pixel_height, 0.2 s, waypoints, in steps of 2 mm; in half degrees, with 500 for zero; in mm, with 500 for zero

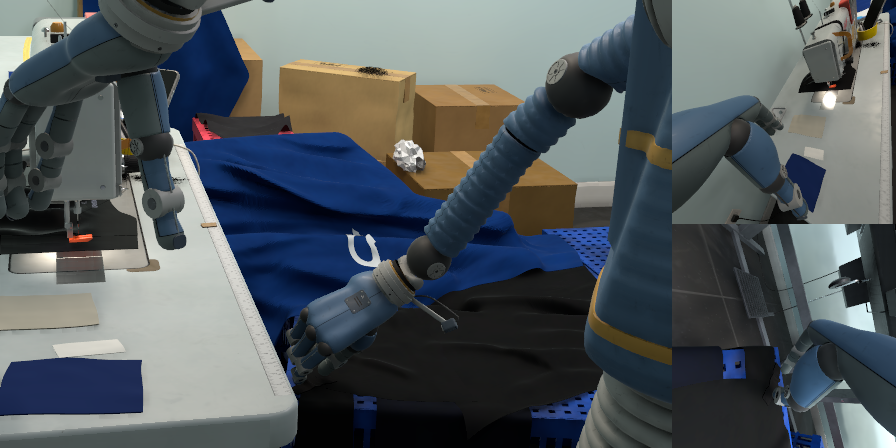R -3 939 1922, -37 82 43, -77 -2 -63, 18, tips 26 44 198, 28 107 200, 11 70 119, -19 65 106. L -224 352 1063, 0 100 0, 85 0 -52, 154, tips 26 17 196, 37 -167 198, 7 -168 200, -22 -169 194. Camera 1297, 1 32 95, 100 -4 0

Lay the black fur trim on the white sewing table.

R313375173500501500501t500499500i500500500m500500500r500500500 L097209472500500500500
